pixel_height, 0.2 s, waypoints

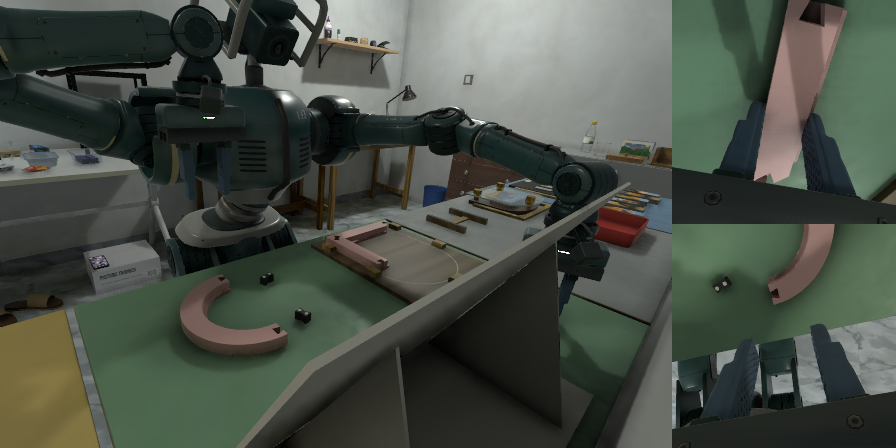R -188 153 513, 0 100 0, -75 0 -66, 41. L 367 313 489, 0 100 0, -87 0 50, 29. Base. Camera 337, 2 36 93, 100 -6 0

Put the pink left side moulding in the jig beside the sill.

L543302027500500500489 B500500500
